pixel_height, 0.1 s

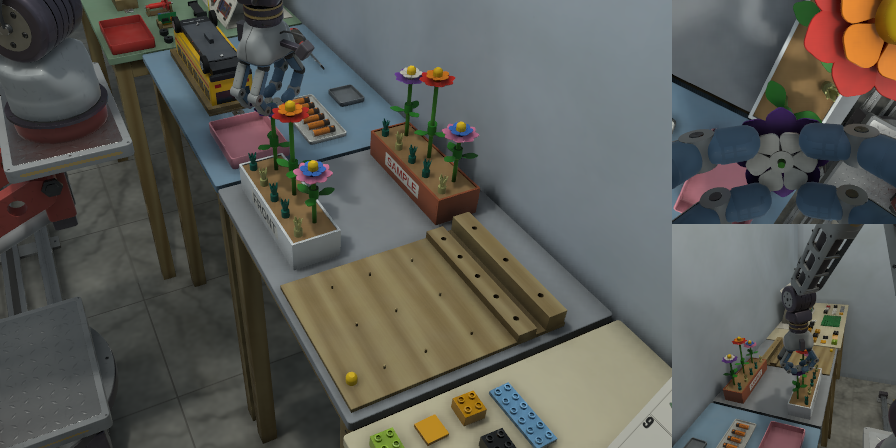R -108 554 971, 0 100 2, -58 2 -82, 19, tips 18 -19 130, 18 16 130, -18 14 129, -18 -15 130. Base. Camera 734, 0 64 77, 100 0 0

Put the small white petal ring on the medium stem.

R270105180500500500502t500499500i500501500m500501500r500499500 B500500500
